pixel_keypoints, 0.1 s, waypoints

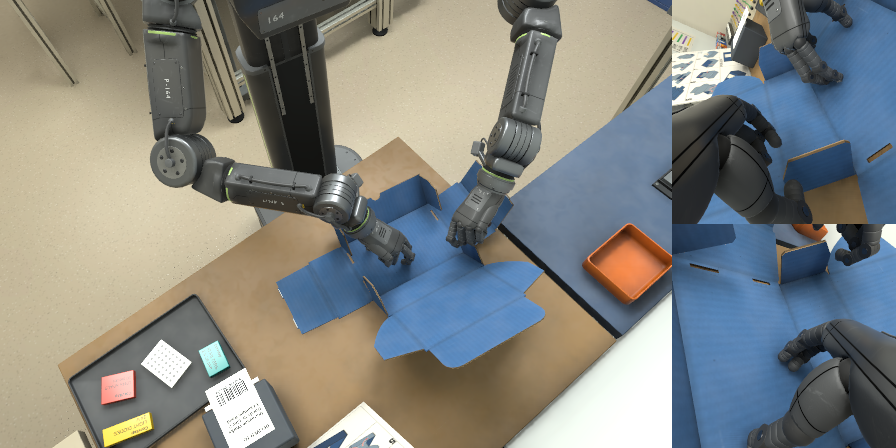R 105 58 1012, 7 48 88, 93 29 -23, 63, tips 12 1 104, 20 77 106, 6 75 105, -8 34 55, -18 33 49. L 254 29 942, 22 71 67, 81 -52 28, 21, tips 14 -16 90, 14 -63 92, 5 -36 62, -9 -34 56, -18 -32 49. Base. Camera 938, -6 -47 -88

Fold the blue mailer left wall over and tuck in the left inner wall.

R551504513529535512570554511t501501500i500501500m500503501r500500499l500500500 L630459515640519516622538514t500500500m500499500r500499499l501500500 B500500500
